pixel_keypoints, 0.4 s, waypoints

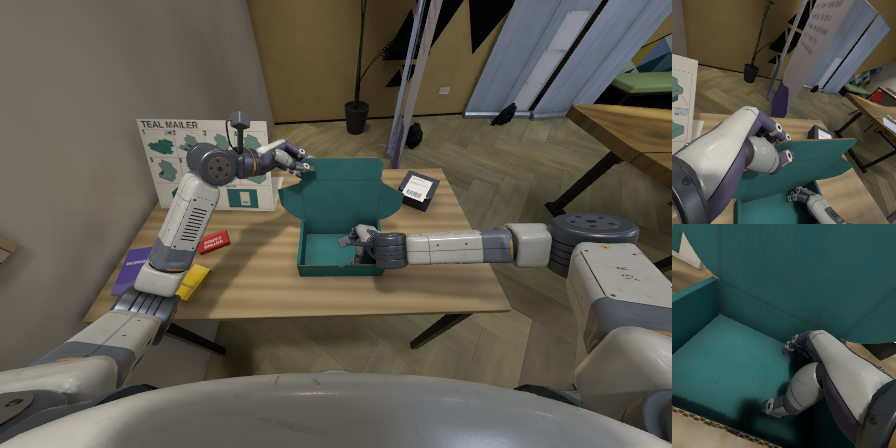R 57 79 705, -26 56 78, 1 -81 58, 80, tips 18 -2 124, 21 93 126, 4 94 124, -11 94 121, -28 96 106. L -64 -145 563, 86 30 40, 2 77 -63, 0, tips 16 -39 124, 22 -51 125, 4 -52 125, -12 -51 121, -27 -50 109. Base. Head 0 52. Camera 1401, 0 -62 -79

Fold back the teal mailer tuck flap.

R532511524518561521517523515t497502500i500500500m500499501r499502501l500500500 L427392489475421509474411501t502478491i497513494m500505497r500501500l500501500 B500500500 E502500
